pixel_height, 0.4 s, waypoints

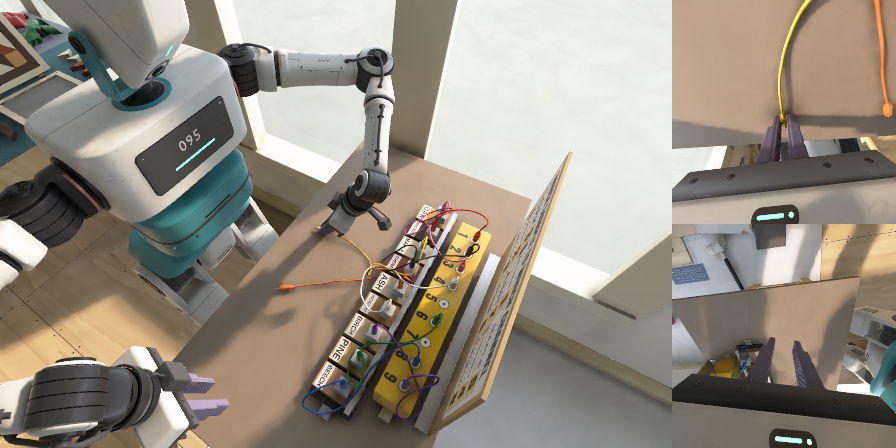R -229 617 114, 19 96 18, -68 0 74, 33. L -65 771 556, -46 86 21, -41 0 -91, 12. Base. Camera 788, -3 80 60, 100 4 0

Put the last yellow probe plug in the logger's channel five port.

R211395171501500500500 L324223045500500500488
